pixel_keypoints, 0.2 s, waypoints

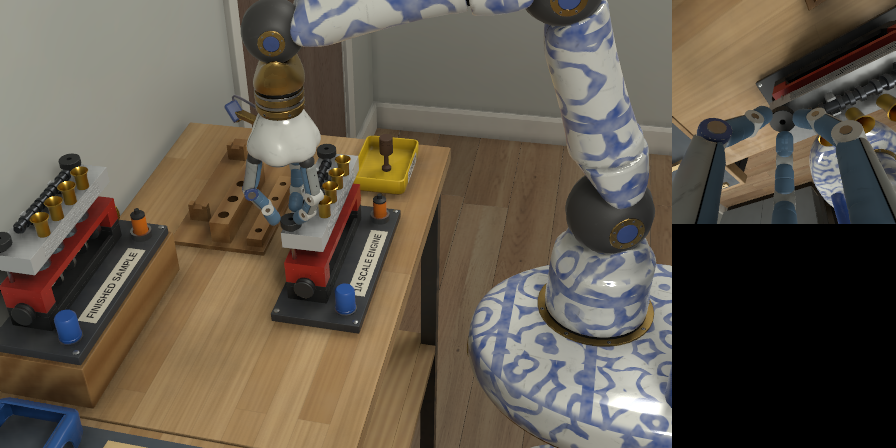R -59 -19 1231, 5 80 59, 95 -21 21, 21, tips 0 -22 149, 15 10 148, -13 8 147. Base. Camera 872, -5 -80 -60

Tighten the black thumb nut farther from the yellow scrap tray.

R445355497434482494473466501t500499497i506503499m483503502 B500500500
